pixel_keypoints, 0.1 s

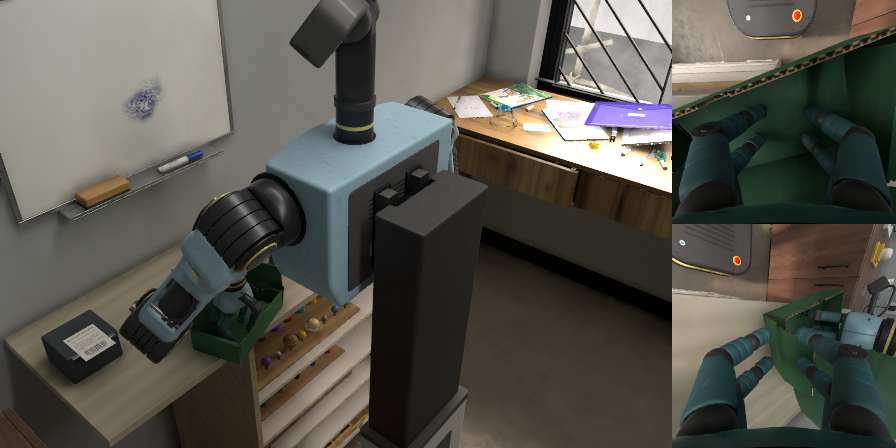R -130 105 1526, -34 93 -11, -36 -24 -90, 25, tips 19 -20 131, 19 21 131, -19 20 131, -19 -20 131. L -232 241 1454, -4 82 57, -68 40 -61, 36, tips 18 27 130, 19 -26 129, -19 -29 131, -19 29 131. Base. Camera 1865, 0 -84 -55

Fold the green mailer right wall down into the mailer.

R464490514454560513448558517t500500500i500499500m500501500r500500500 L397600501389669500410648503t500503501i500497501m500500500r500500500 B500500500
